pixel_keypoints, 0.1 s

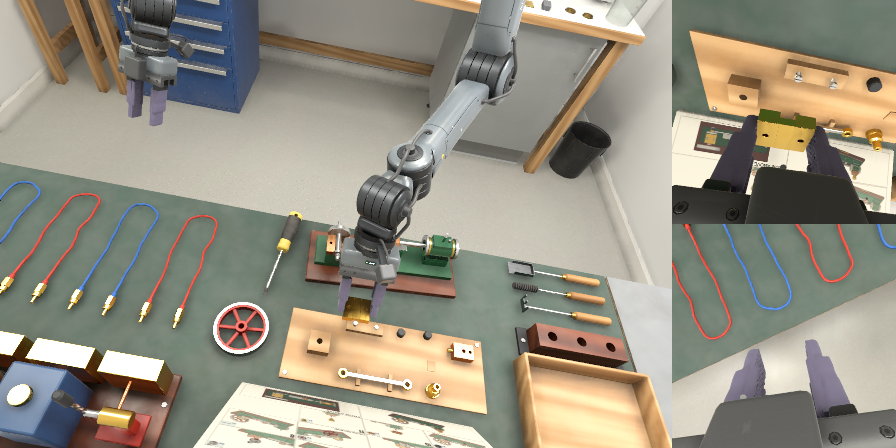R -386 -221 823, -28 84 46, -92 -38 14, 40. L 39 146 732, -17 87 45, 98 18 3, 47. Base. Camera 768, 13 -60 -79

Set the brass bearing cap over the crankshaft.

R314245500 L534491500536583500504574500 B500500500
